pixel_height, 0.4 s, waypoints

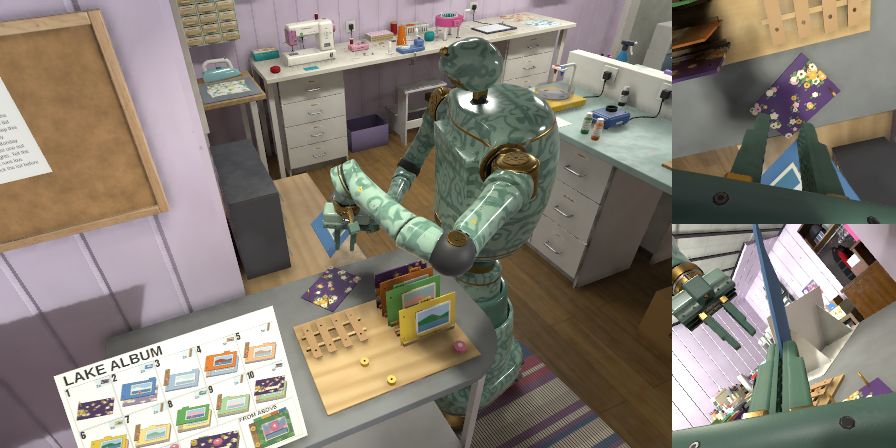R -1 779 1066, -58 -33 -74, -79 46 41, 1. L -24 715 889, -9 99 8, -99 -10 7, 26. Base. Camera 936, -4 59 81, 100 7 0

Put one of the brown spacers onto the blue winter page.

R354233136481509453499 L349275154497476494505 B500500500
